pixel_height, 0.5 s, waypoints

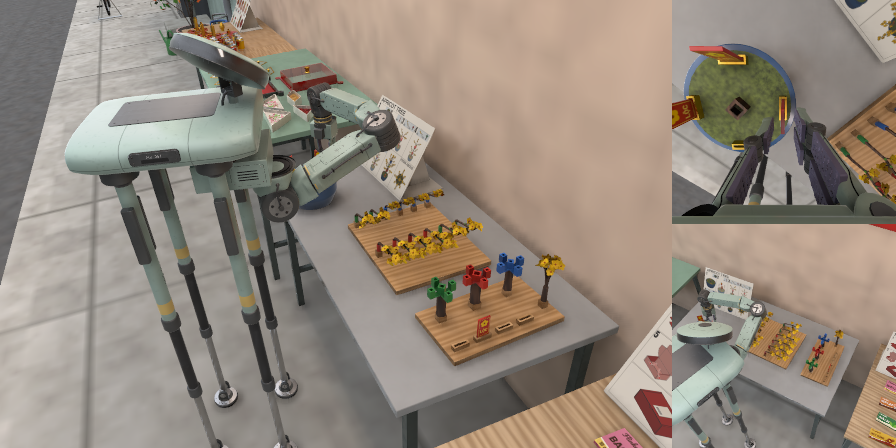R -106 875 1747, 1 100 1, 90 0 -43, 26. Base. Camera 1070, -5 56 83, 100 8 0

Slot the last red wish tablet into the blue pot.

R352166224496510504500 B500500500
